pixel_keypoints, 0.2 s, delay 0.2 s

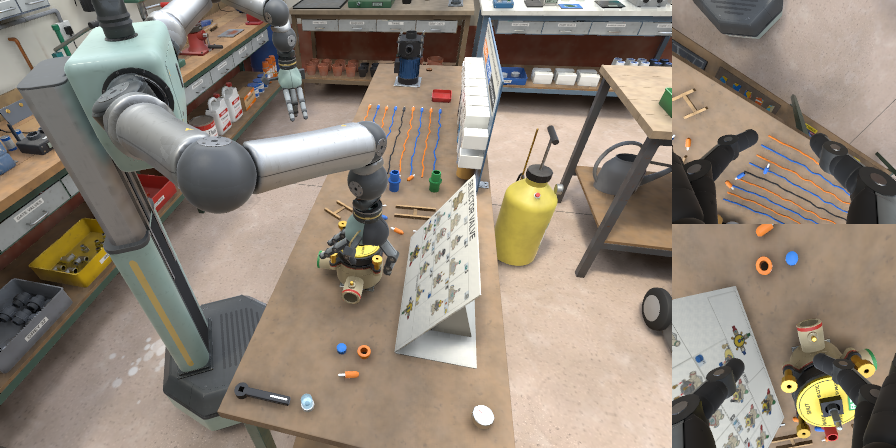R 72 91 877, 5 75 66, -91 -23 33, 66, tips 0 -48 145, 23 103 129, 0 36 147, -23 103 129. L -153 -414 1364, 5 75 66, -28 -62 73, 50, tips 0 35 145, 23 -103 129, 0 -33 147, -23 -100 131. Base. Camera 857, -5 -76 -65

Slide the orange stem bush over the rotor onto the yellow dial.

R524541492534612482517581503t500511500i500500500m500493500r500500500 L452276500455320503459334497t500500500i500500500m500500500r500497497 B500500500
